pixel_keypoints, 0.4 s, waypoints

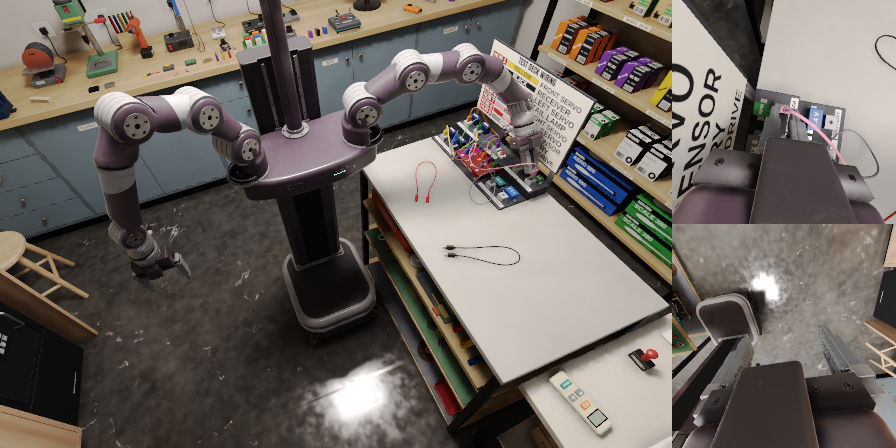R -477 160 1022, 8 62 78, -93 33 -17, 94. L 664 -188 1213, 32 90 29, -92 37 -14, 15. Base. Camera 978, -8 -63 -78

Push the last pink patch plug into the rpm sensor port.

R314547500 L685371515690423514694420513 B500500500
